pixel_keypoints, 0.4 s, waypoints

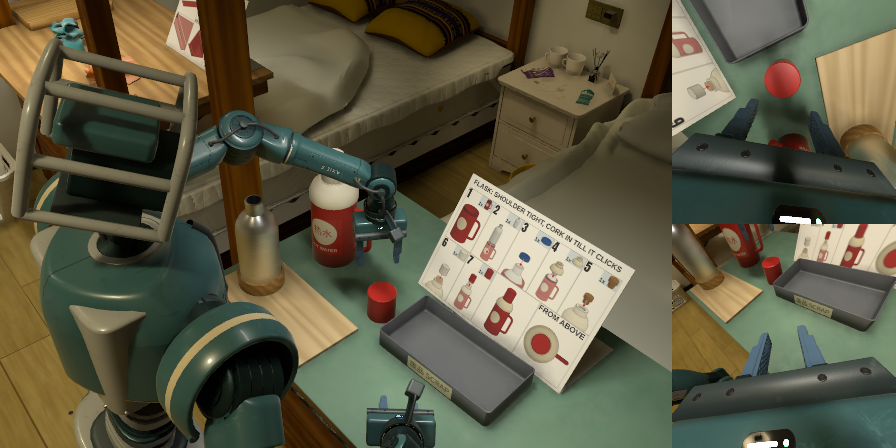R 110 321 1207, 4 -15 99, 100 2 -4, 38. L 94 76 1501, 1 78 63, -99 8 -8, 70. Base. Camera 1156, 0 -78 -63

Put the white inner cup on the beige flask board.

L521374488501446489542443488 B500500500
